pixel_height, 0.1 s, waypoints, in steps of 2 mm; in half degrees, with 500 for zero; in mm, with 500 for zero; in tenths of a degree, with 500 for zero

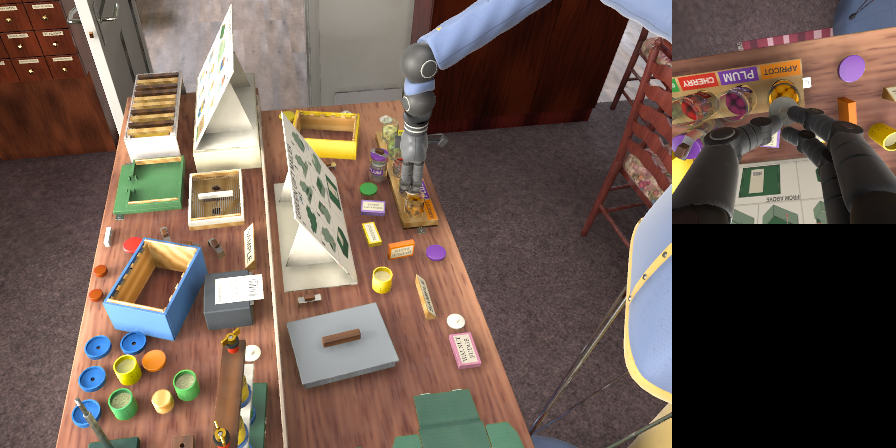R 201 1037 1168, 1 100 1, -6 1 -100, 2, tips 0 -14 176, 15 14 178, -15 8 177. Base. Camera 1956, 0 72 70, 100 0 0

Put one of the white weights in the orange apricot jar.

R412187449500499501498t500502499i500494498m500500499 B500499500
